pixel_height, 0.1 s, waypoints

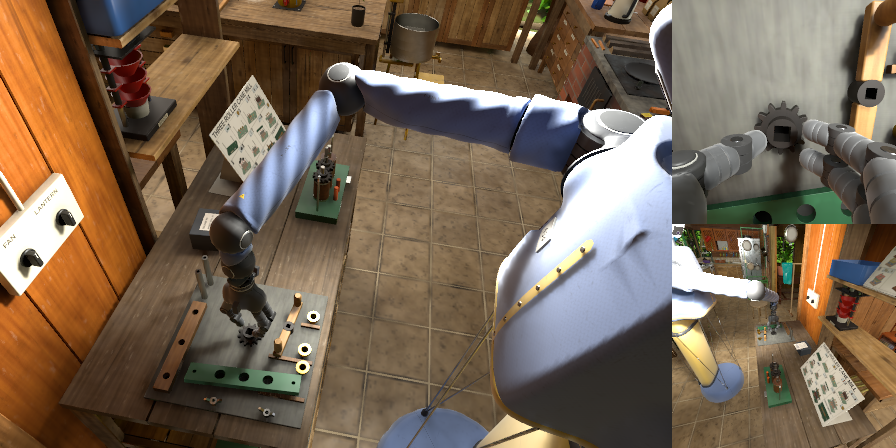R -159 1044 600, 2 100 -2, 95 -3 -31, 32, tips 0 -28 177, 15 27 178, -15 27 178. Base. Camera 1116, 5 73 69, 100 -7 0

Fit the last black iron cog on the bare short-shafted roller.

R248326057500500500499t500500500i500500500m500501500 B500501500
